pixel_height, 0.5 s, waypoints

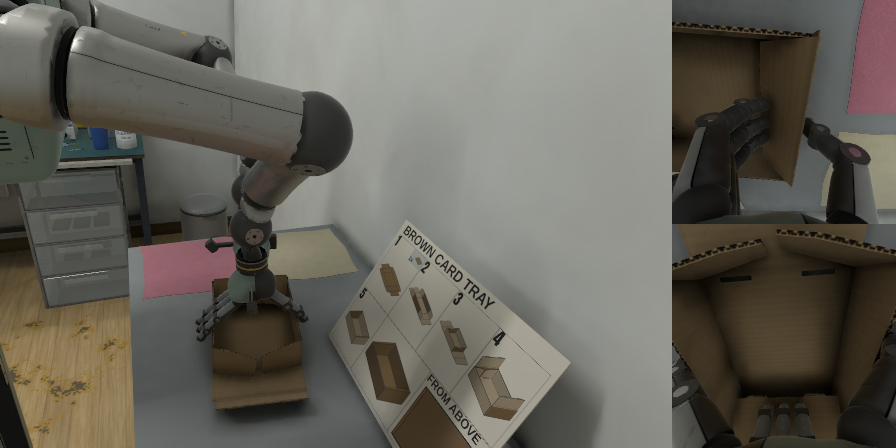R -121 633 755, 1 100 0, -97 1 -23, 126, tips 0 -103 124, 23 101 129, 0 102 128, -23 104 127. L -142 618 874, 2 100 -4, -22 4 98, 34, tips 0 27 144, 23 -25 146, 0 -24 146, -23 -24 146. Base. Camera 670, 3 45 89, 100 -8 0

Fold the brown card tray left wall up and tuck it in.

R252329032500500501500t500505505i500499501m500501499r500499501 L251290041504500502493t500496500i500503500m500503500r500504500
